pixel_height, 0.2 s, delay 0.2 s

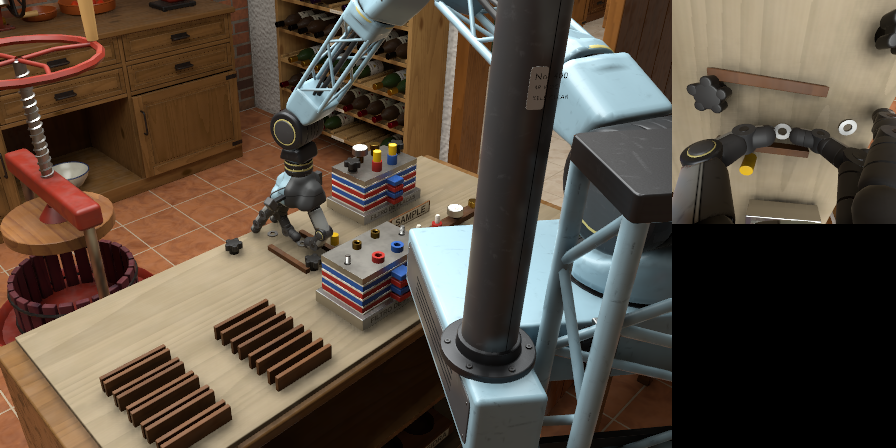R -83 788 1252, 0 100 0, -75 0 66, 16, tips 0 -22 158, 30 116 164, 0 17 160, -30 116 164. Base. Camera 810, 0 51 86, 100 1 0

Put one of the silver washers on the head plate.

R302223071500501500485t500504498i500489508m500494497r500490506 B500500500
